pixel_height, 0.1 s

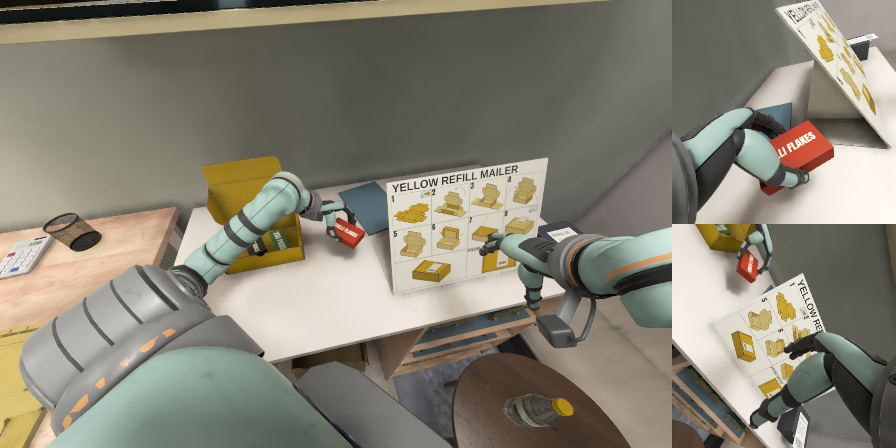R 263 327 184, 27 96 7, -24 0 97, 81, tips 13 -10 103, 18 89 104, 3 89 105. L 7 450 393, 34 91 -25, -62 2 -78, 49, tips 13 -8 104, 18 -70 105, 3 -70 105. Base. Head 36 44. Camera 578, -3 73 68, 100 4 0

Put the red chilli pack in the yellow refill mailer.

R507274251500500500499t500500500m500500500 L344230129500500500485t501489499i500507500m500505499 B500501504
